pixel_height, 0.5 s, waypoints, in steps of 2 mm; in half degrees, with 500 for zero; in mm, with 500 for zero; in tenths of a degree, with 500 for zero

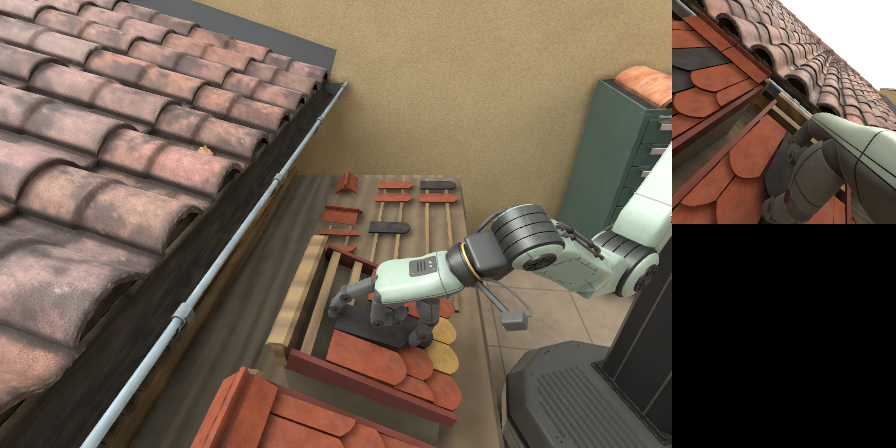R 34 485 398, -29 95 8, -95 -30 13, 72, tips 19 8 149, 27 50 76, 5 147 146, -13 45 71. Base. Camera 1468, -6 55 83, 99 10 0

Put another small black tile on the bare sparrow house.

R385330492500500500509t502492500i500500500m501503499r500500500
